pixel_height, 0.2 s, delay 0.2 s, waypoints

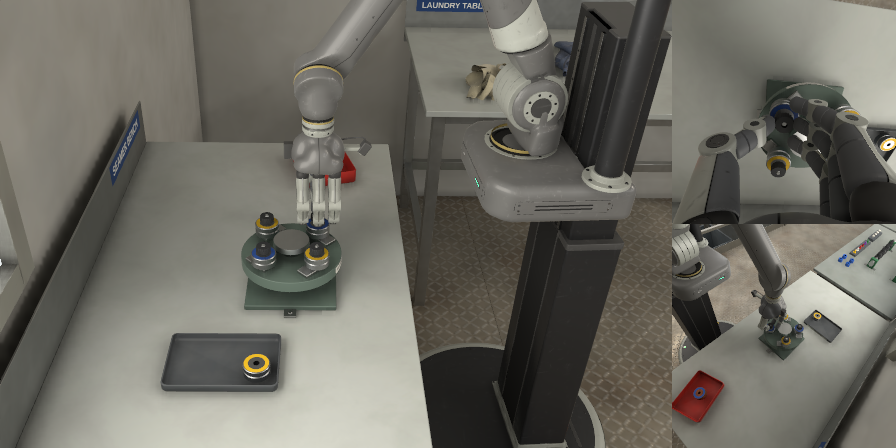R -22 807 1219, 0 100 -3, 6 -3 -100, 23, tips 0 -24 176, 30 16 177, 0 22 179, -30 17 177. Camera 949, 1 57 82, 100 -2 0

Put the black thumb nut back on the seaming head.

R317209142500595500485t500508497i500498499m500489497r500497499
